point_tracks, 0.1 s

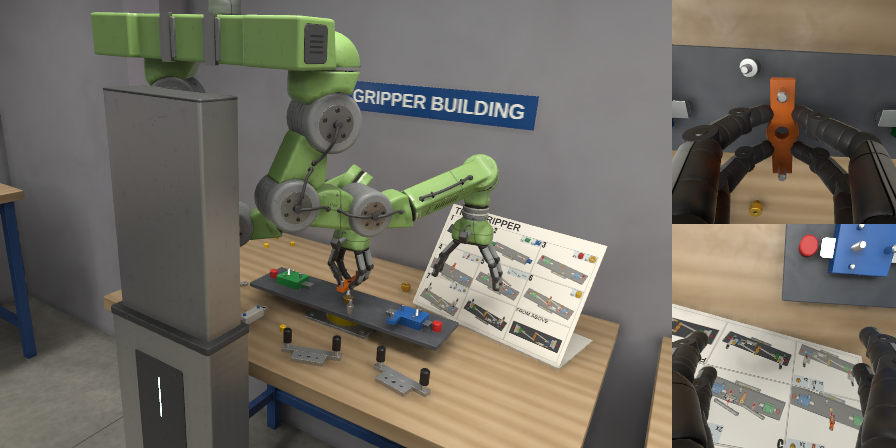R 317 126 1313, -4 95 32, -88 -18 43, 126, tips 18 -74 147, 18 74 147, -18 74 147, -18 -74 147. L 34 143 1382, -4 95 32, -85 -20 49, 14, tips 19 14 146, 18 -17 146, -18 -16 146, -18 14 146. Base. Camera 1534, 4 -95 -32
0: (472.1, 228.2, 1.274)
1: (496.6, 281.9, 1.281)
2: (437.0, 268.3, 1.344)
3: (0.018, -0.074, 0.147)
4: (0.018, 0.074, 0.147)
5: (-0.018, 0.074, 0.147)
6: (-0.018, -0.074, 0.147)
10: (350.7, 234.7, 1.344)
11: (342.6, 277.4, 1.390)
12: (354.2, 280.7, 1.373)
13: (0.019, 0.014, 0.146)
14: (0.018, -0.017, 0.146)
15: (-0.018, -0.016, 0.146)
16: (-0.018, 0.014, 0.146)
base: (0.000, 0.000, 0.000)

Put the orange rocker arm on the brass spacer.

0: (472.3, 228.3, 1.274)
1: (496.7, 282.1, 1.281)
2: (437.1, 268.3, 1.344)
10: (349.7, 241.4, 1.351)
11: (343.9, 284.3, 1.394)
12: (350.7, 286.4, 1.384)
13: (0.019, 0.000, 0.141)
14: (0.018, 0.002, 0.139)
15: (-0.018, 0.001, 0.139)
16: (-0.018, -0.003, 0.138)
